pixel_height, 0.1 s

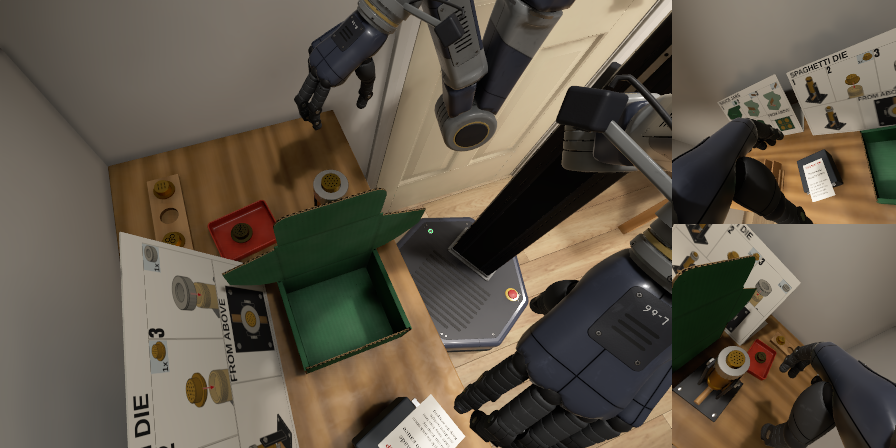R 23 436 409, -1 100 0, -88 -1 -47, 68, tips 15 6 124, 23 88 125, 6 89 125, -10 41 66, -22 39 60. L 164 329 36, 0 100 0, 68 0 74, 96, tips 15 12 123, 21 -106 124, 4 -106 125, -13 -107 122, -28 -104 102. Base. Camera 716, 4 90 43, 100 -4 0

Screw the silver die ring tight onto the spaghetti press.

done
